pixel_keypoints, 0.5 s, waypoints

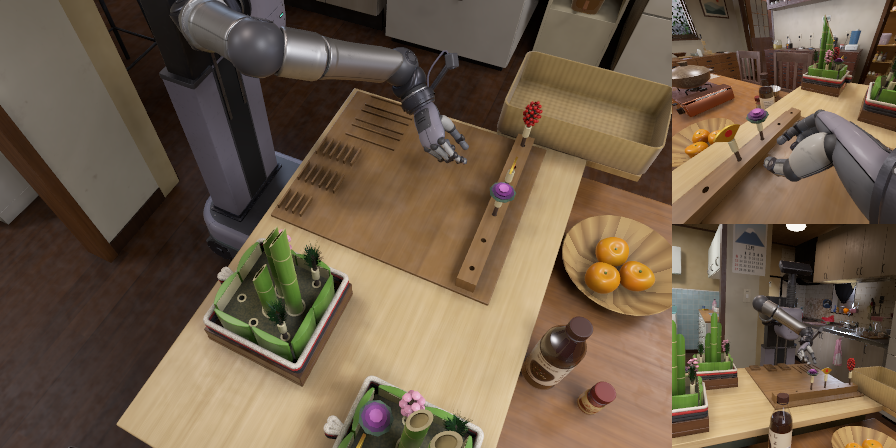R 241 -136 962, 78 48 40, -23 82 -53, 13, tips 13 21 104, 13 57 105, 5 37 62, -9 33 55. Base. Camera 851, -4 -56 -83

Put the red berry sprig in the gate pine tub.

R634307557672342565674359565t500500500i500500500m500500500r500500499 B500500500
